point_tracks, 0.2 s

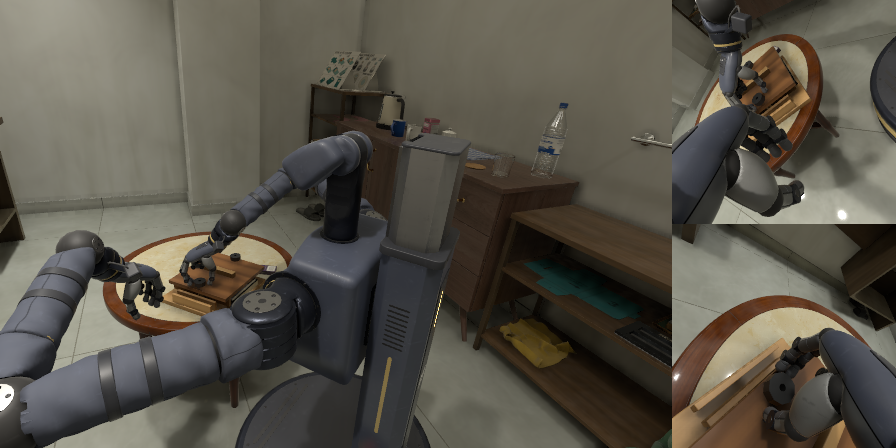R -414 174 1118, -8 91 41, -100 -5 -6, 42, tips 15 18 124, 23 75 125, 6 75 125, -10 40 66, -21 39 60. L -434 191 839, -9 91 41, -36 35 -86, 36, tips 15 -21 124, 21 -72 126, 4 -72 126, -12 -73 122, -28 -75 109. Base. Camera 1199, 9 -91 -41
0: (195.9, 245.2, 1.068)
1: (209.4, 280.5, 1.120)
2: (188.7, 279.6, 1.116)
3: (0.015, 0.018, 0.124)
4: (0.023, 0.075, 0.125)
5: (0.006, 0.075, 0.125)
6: (-0.010, 0.040, 0.066)
7: (-0.021, 0.039, 0.060)
10: (138.1, 261.1, 0.790)
11: (134.8, 313.6, 0.814)
12: (154.5, 300.2, 0.863)
13: (0.015, -0.021, 0.124)
14: (0.021, -0.072, 0.126)
15: (0.004, -0.072, 0.126)
16: (-0.012, -0.073, 0.122)
17: (-0.028, -0.075, 0.109)
base: (0.000, 0.000, 0.000)

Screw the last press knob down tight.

0: (195.8, 245.0, 1.070)
1: (209.5, 279.0, 1.127)
2: (188.0, 280.8, 1.110)
6: (-0.010, 0.040, 0.065)
10: (138.1, 261.1, 0.790)
11: (134.6, 313.6, 0.814)
12: (154.5, 300.1, 0.863)
14: (0.021, -0.073, 0.126)
16: (-0.012, -0.072, 0.122)
